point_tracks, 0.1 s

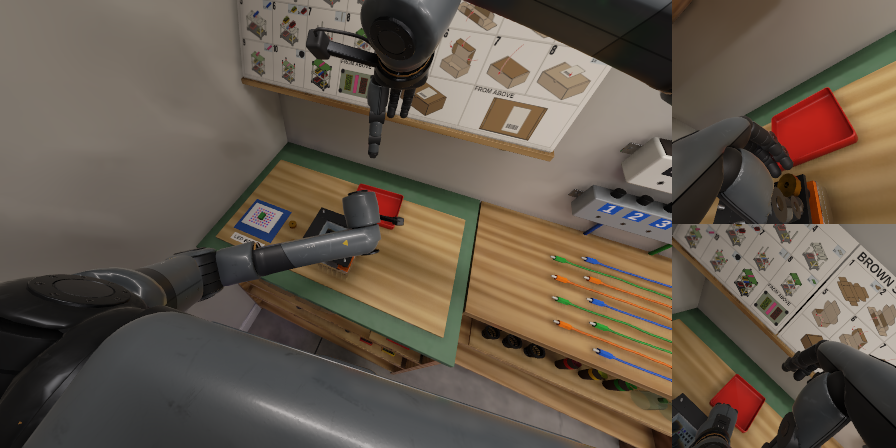R 77 -168 426, 0 56 83, 27 -80 54, 96, tips 17 -13 122, 29 106 123, 6 107 125, -18 107 121. L 80 -8 735, 0 56 83, -10 82 -56, 31, tips 16 -22 123, 26 -70 124, 6 -71 124, -13 -41 58. Base. Head 16 56. Camera 713, 0 -56 -83
0: (392.7, 47.7, 0.326)
1: (372.9, 147.9, 0.395)
2: (384.7, 108.9, 0.457)
3: (0.017, -0.013, 0.122)
4: (0.029, 0.106, 0.123)
5: (0.006, 0.107, 0.125)
6: (-0.018, 0.107, 0.121)
10: (365.6, 193.8, 0.636)
11: (361.3, 227.3, 0.721)
12: (361.9, 213.4, 0.750)
13: (0.016, -0.022, 0.123)
14: (0.026, -0.070, 0.124)
15: (0.006, -0.071, 0.124)
16: (-0.013, -0.041, 0.058)
base: (0.000, 0.000, 0.000)
head: (0.279, 0.977)

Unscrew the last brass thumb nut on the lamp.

0: (393.1, 47.8, 0.327)
1: (373.2, 147.9, 0.395)
2: (385.0, 109.0, 0.458)
10: (365.4, 193.5, 0.636)
11: (357.2, 226.5, 0.721)
12: (366.1, 213.8, 0.748)
13: (0.016, -0.021, 0.123)
14: (0.026, -0.071, 0.125)
15: (0.006, -0.073, 0.124)
16: (-0.013, -0.040, 0.064)
head: (0.280, 0.977)
